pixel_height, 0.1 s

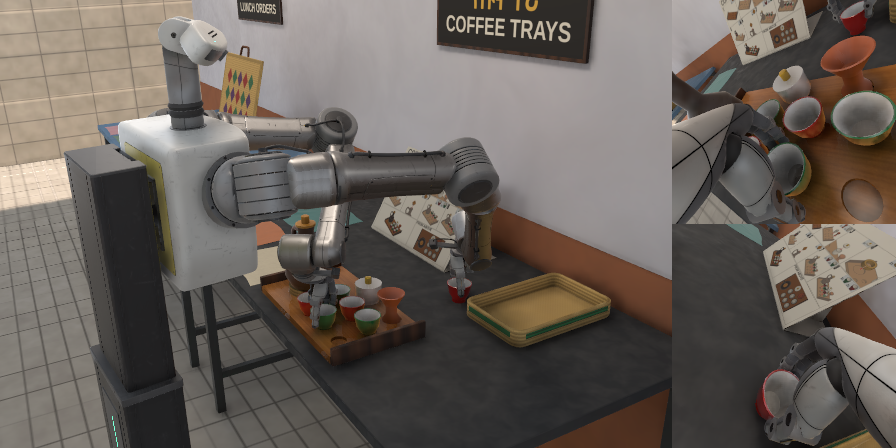R 290 784 1566, 1 100 0, 11 0 99, 50, tips 13 14 134, 26 80 135, 7 80 135, -11 47 60. L -62 774 1420, -1 100 -1, -30 -1 -95, 74, tips 11 -6 134, 26 -96 136, 7 -95 136, -11 -43 71. Base. Camera 828, -1 36 93, 100 4 0

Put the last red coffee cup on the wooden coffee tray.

R458284044500500500485t498510499i500496499m500495499r500500500 L322312056500500500501t500500500i500500500m500500500r500500500 B500500500
